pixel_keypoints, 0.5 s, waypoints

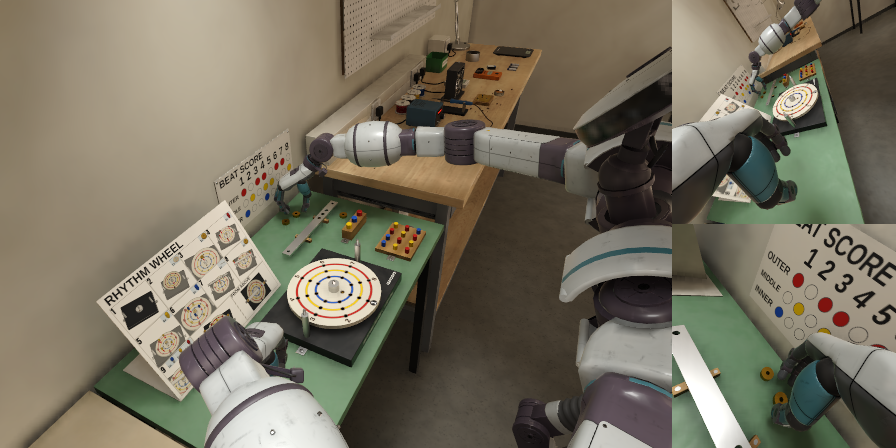R -145 -57 1561, 4 80 60, -100 2 5, 40, tips 21 28 153, 34 88 154, 9 88 154. L -120 286 811, 2 80 60, -5 60 -80, 42, tips 22 -27 153, 34 -89 154, 9 -89 154. Base. Camera 923, -4 -80 -60

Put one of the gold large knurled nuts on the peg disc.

R457437514467479514453480513t500499500i500500500m500500500 L427667500t500500500i500500500m500499500 B500500500
